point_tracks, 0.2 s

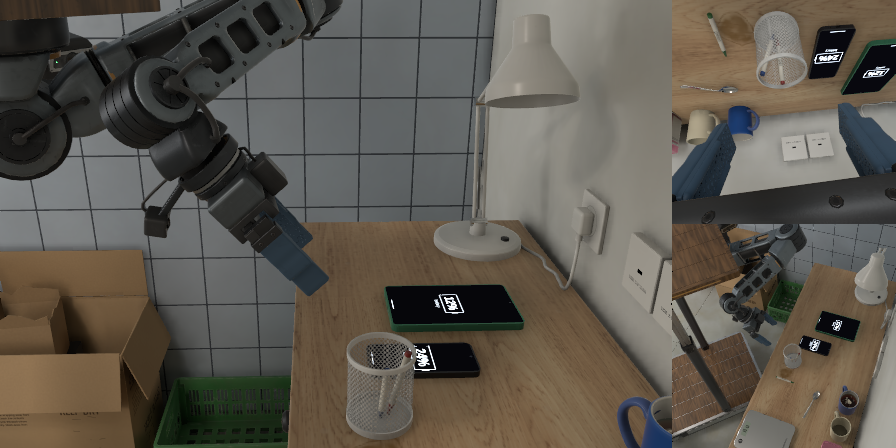R -35 36 689, 63 66 40, -19 -37 91, 94. Camera 521, 0 -93 -38
0: (224.7, 179.0, 0.640)
1: (310.8, 280.4, 0.637)
2: (295.5, 235.6, 0.740)

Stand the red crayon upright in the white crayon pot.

done
